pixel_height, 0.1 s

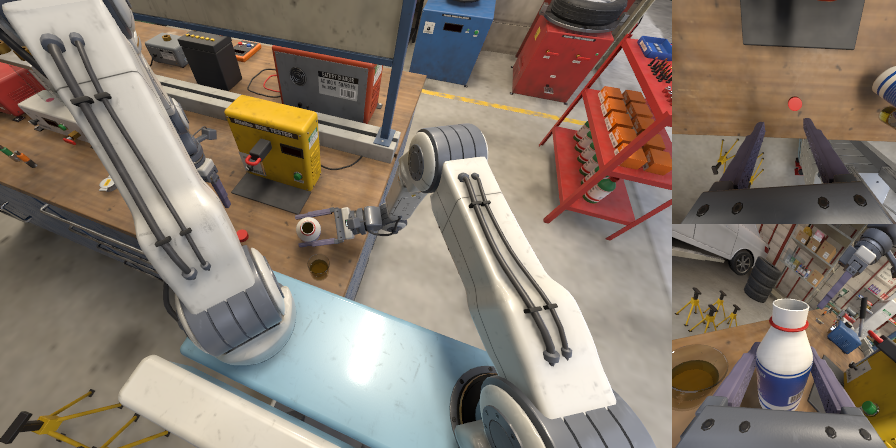R -93 604 381, -97 23 -3, -14 -48 87, 64. L -318 543 436, 0 100 0, 97 0 -23, 56. Camera 707, 0 83 55, 100 0 0

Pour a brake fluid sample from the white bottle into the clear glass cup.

R294227106476501497494 L214200164
